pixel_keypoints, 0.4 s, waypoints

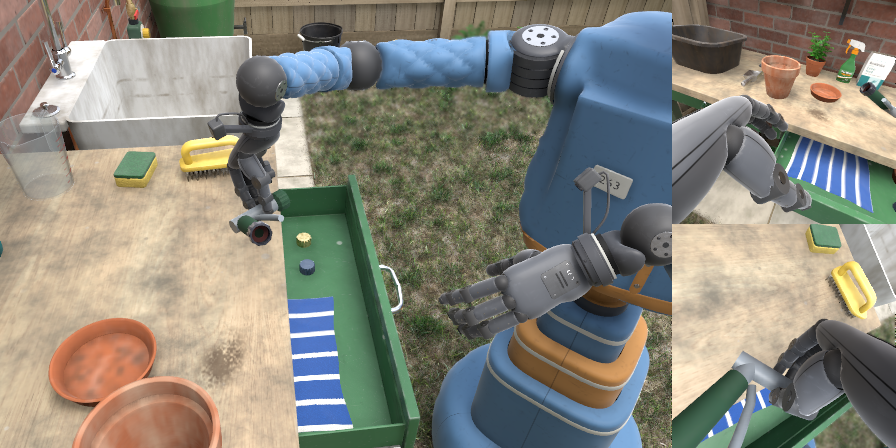R -127 -32 919, 27 91 31, -58 -10 81, 17, tips 16 28 123, 25 61 125, 6 62 124, -13 42 57. L 187 84 732, -50 22 84, 72 -43 54, 81, tips 17 2 124, 28 -96 125, 6 -96 124, -17 -96 121. Camera 853, 2 -77 -64

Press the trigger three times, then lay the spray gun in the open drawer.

R420383455458484440450487428t506537482i498478491m500482492r500500500 L701597446641549449590602442t500501500i500500500m500500500r500500500
